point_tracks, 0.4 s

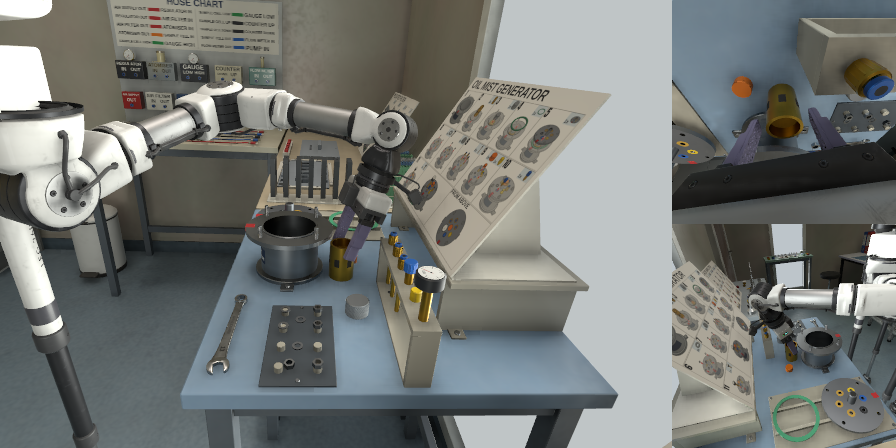R 17 39 712, -38 88 29, 26 40 -88, 66. Camera 1237, 5 -92 -40
0: (369.8, 185.7, 0.677)
1: (337.8, 233.6, 0.750)
2: (350.8, 254.3, 0.675)

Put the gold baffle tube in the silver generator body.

0: (369.7, 185.7, 0.678)
1: (338.3, 234.5, 0.747)
2: (350.1, 253.3, 0.678)
